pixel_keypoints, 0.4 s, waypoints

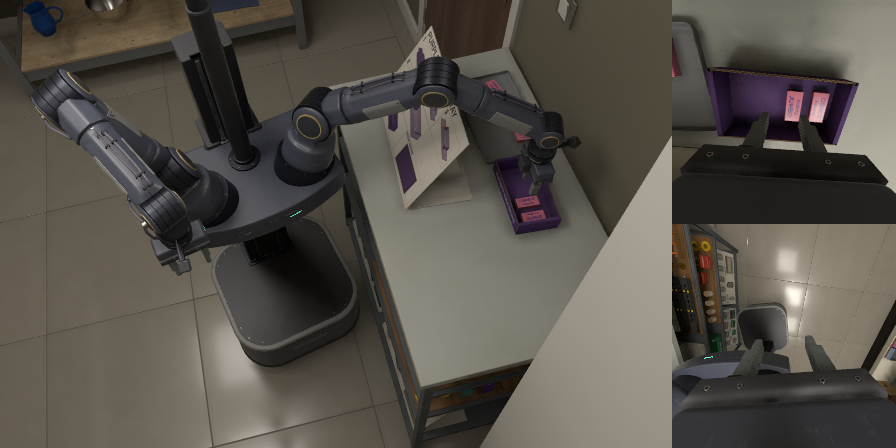R -320 87 1440, 6 50 86, -90 40 -17, 60. L 520 -110 1726, 6 51 86, 16 84 -51, 43. Base. Camera 1545, -6 -51 -86

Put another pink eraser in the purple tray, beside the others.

R342518500373546500340568500 L690350527685413521673374529 B500500500
